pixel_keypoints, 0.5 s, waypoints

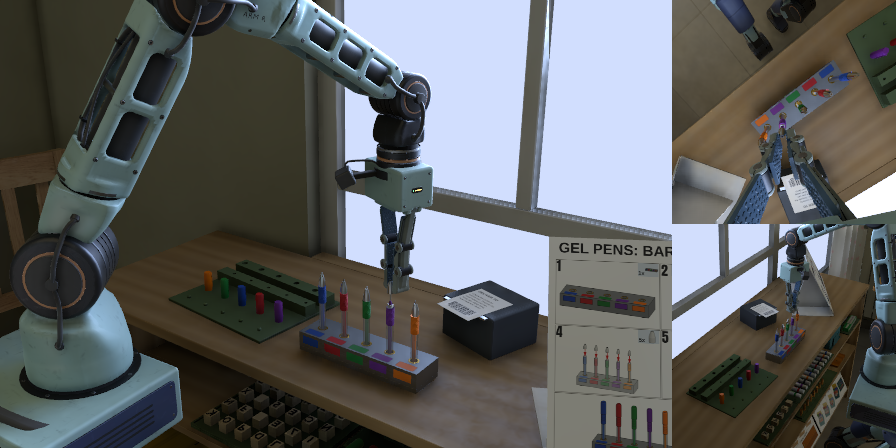R 92 81 1179, 1 94 34, -50 -29 82, 10. Camera 644, -1 -94 -34

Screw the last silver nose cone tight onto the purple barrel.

R560490508562603511555596504
